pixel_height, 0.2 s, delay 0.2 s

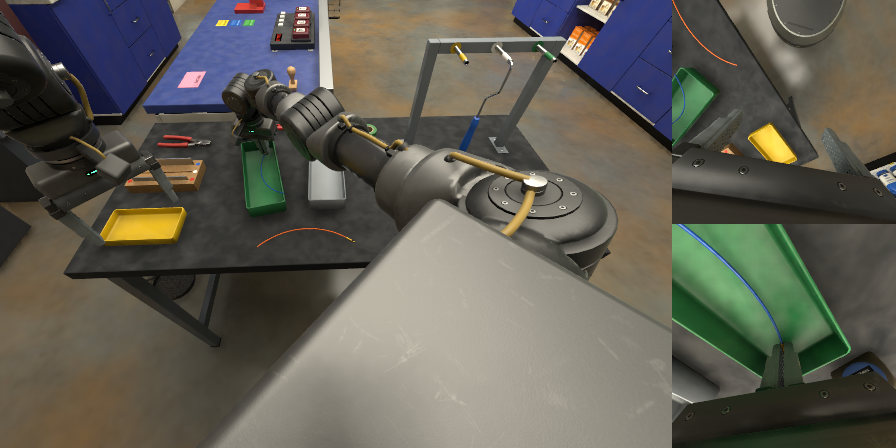R -226 554 707, 4 98 21, -98 0 18, 4. L -325 344 276, 0 100 0, -68 0 -74, 110. Camera 571, 0 80 60, 100 0 0

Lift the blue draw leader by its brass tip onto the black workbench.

R262141046500500500496 L134213228
